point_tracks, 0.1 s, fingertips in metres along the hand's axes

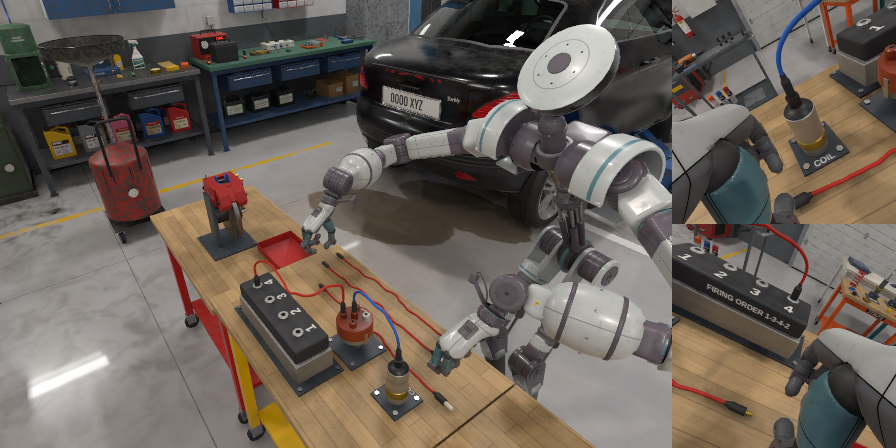R -55 95 1543, 11 90 43, -85 31 -43, 16, tips 24 33 133, 26 84 135, 9 54 93. L 286 357 1105, -2 79 61, 84 -32 44, 15, tips 24 -33 133, 25 -83 136, 9 -54 93. Base. Camera 1009, -4 -85 -52
0: (315.0, 219.2, 1.491)
1: (323.7, 248.2, 1.551)
2: (314.9, 251.7, 1.535)
3 thumb: (0.024, 0.033, 0.133)
4 index: (0.026, 0.084, 0.135)
5 middle: (0.009, 0.054, 0.093)
10: (457.3, 334.5, 1.031)
11: (453.5, 361.5, 1.113)
12: (443.3, 368.1, 1.097)
13 thumb: (0.024, -0.033, 0.133)
14 index: (0.025, -0.083, 0.136)
15 middle: (0.009, -0.054, 0.093)
base: (0.000, 0.000, 0.000)

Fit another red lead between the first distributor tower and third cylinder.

0: (317.0, 236.0, 1.469)
1: (324.0, 263.2, 1.537)
2: (315.2, 267.0, 1.521)
3 thumb: (0.024, 0.032, 0.133)
4 index: (0.025, 0.084, 0.135)
5 middle: (0.009, 0.054, 0.092)
10: (451.0, 345.5, 1.046)
11: (450.1, 374.2, 1.120)
12: (440.0, 380.9, 1.104)
13 thumb: (0.025, -0.032, 0.133)
